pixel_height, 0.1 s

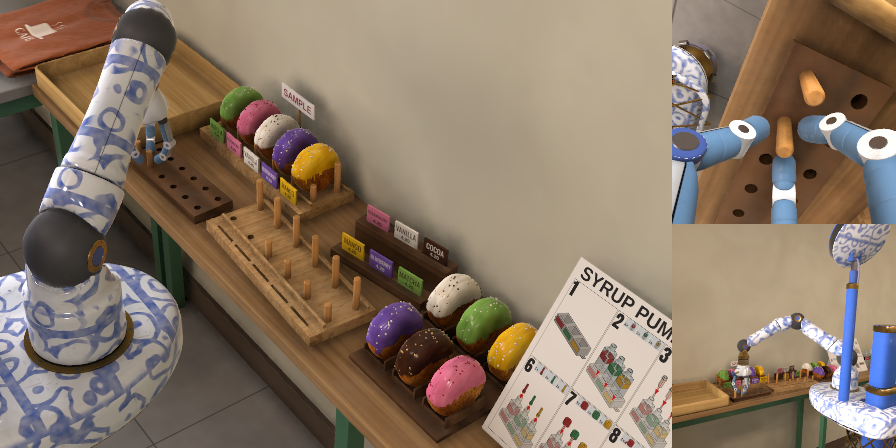R -329 1119 1663, 0 100 0, 84 0 55, 24, tips 0 -20 146, 17 10 146, -18 10 146. Base. Camera 1170, 2 61 79, 100 -3 0

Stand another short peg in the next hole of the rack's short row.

R148153051500500500495t500503500i497499500m503497500 B500500500
